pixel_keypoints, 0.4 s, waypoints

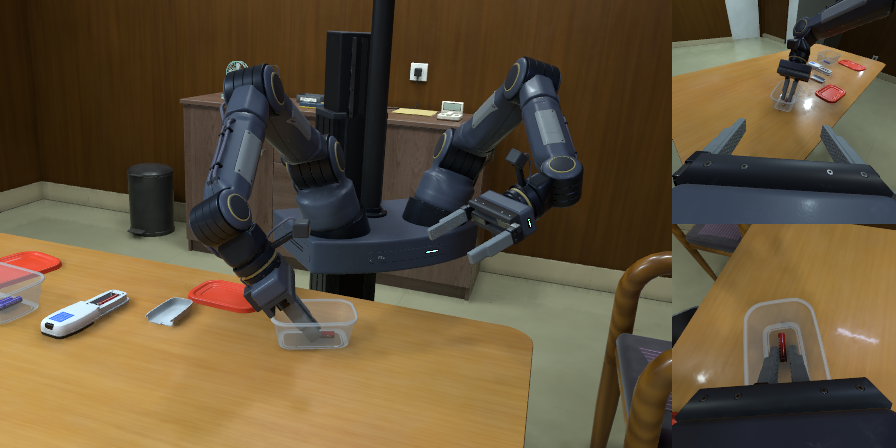R -37 162 973, 57 76 29, 7 31 -95, 15. L 192 31 1020, -86 46 -23, -40 -30 87, 108. Camera 468, 5 -95 -30

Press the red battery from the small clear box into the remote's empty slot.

R428569500475649497475661504
